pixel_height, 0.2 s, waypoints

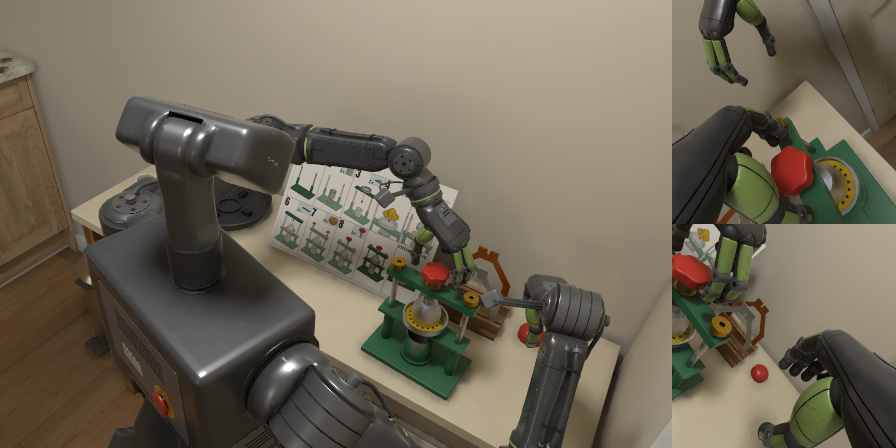R 378 702 652, 12 98 18, 21 -20 96, 62, tips 15 8 124, 21 85 125, 4 85 125, -13 86 122, -28 88 109. L 238 718 786, 0 100 -1, -78 0 63, 75, tips 16 -2 124, 23 -92 126, 6 -92 126, -10 -40 66, -22 -39 59. Base. Camera 977, 4 62 78, 100 -7 0

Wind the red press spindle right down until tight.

R530320275500500500501t500500500i500500500m500500500r500499500 L431254294500487493501t500501500i500500500m500500500r500500500l500500500 B500500500
